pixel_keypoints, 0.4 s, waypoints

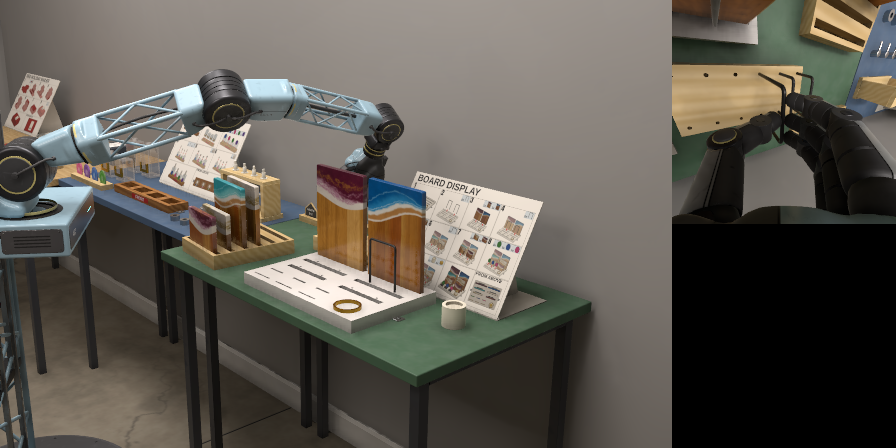R 49 -64 2461, -30 74 60, -57 -64 50, 3, tips 0 -15 176, 30 11 178, 0 11 178, -30 10 178. Base. Camera 812, 0 -96 -29

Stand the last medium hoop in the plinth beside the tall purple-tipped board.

R529413499517464500515458498t500521491i500488496m500491496r500490495 B500500500
